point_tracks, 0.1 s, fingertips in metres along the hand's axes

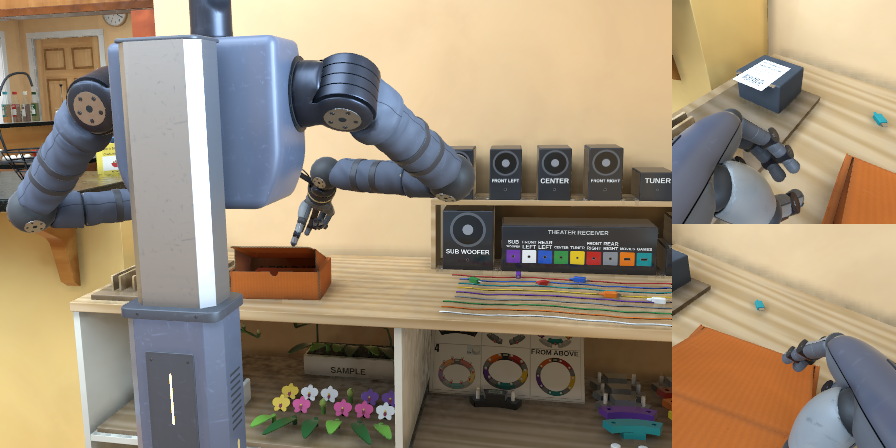R -89 27 1738, -37 88 29, 18 -24 95, 96, tips 15 -11 122, 23 104 125, 7 104 125, -10 40 66, -22 39 59. L -306 45 1795, 51 68 53, 58 18 -79, 14, tips 15 -32 124, 24 -61 125, 6 -61 125, -10 -40 66, -21 -40 59. Base. Camera 479, -3 -98 -17
0: (316.6, 190.3, 1.703)
1: (293.3, 240.3, 1.682)
2: (304.1, 228.3, 1.793)
3 thumb: (0.015, -0.011, 0.122)
4 index: (0.023, 0.104, 0.125)
5 middle: (0.007, 0.104, 0.125)
6 ring: (-0.010, 0.040, 0.066)
7 little: (-0.022, 0.039, 0.059)
10: (184.7, 208.1, 1.731)
11: (217.1, 242.0, 1.782)
12: (211.2, 239.3, 1.808)
13 thumb: (0.015, -0.032, 0.124)
14 index: (0.024, -0.061, 0.125)
15 middle: (0.006, -0.061, 0.125)
16 ring: (-0.010, -0.040, 0.066)
17 little: (-0.021, -0.040, 0.059)
base: (0.000, 0.000, 0.000)

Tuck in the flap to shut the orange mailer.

0: (317.0, 194.1, 1.698)
1: (293.6, 244.4, 1.681)
2: (304.6, 231.1, 1.791)
3 thumb: (0.015, -0.007, 0.123)
7 little: (-0.021, 0.039, 0.059)
10: (200.9, 198.0, 1.797)
11: (229.3, 234.8, 1.835)
12: (225.8, 231.5, 1.865)
14 index: (0.023, -0.061, 0.125)
16 ring: (-0.010, -0.040, 0.065)
17 little: (-0.021, -0.039, 0.060)
